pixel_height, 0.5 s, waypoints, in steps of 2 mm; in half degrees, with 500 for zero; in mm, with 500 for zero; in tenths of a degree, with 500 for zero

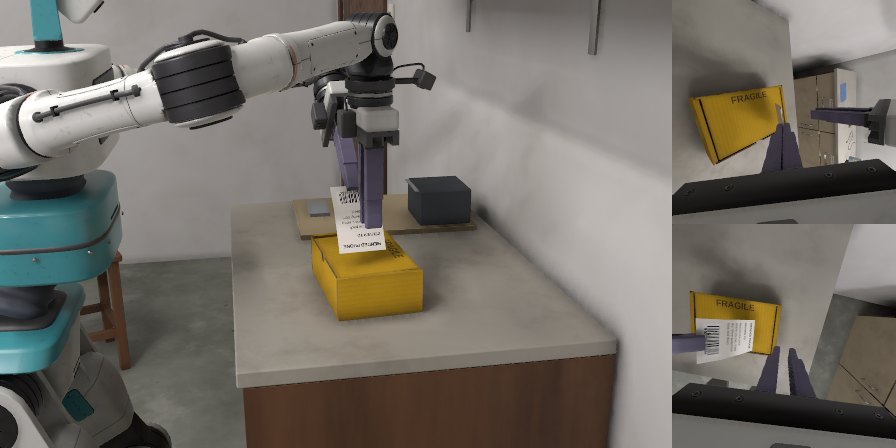R 44 325 1043, 0 100 0, 22 0 -98, 16. L 21 313 1184, 15 70 -69, 15 -71 -69, 0. Base. Camera 1337, -1 31 95, 100 2 0

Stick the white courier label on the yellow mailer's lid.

R363218494500500500500 L350206491500500500501 B500500500
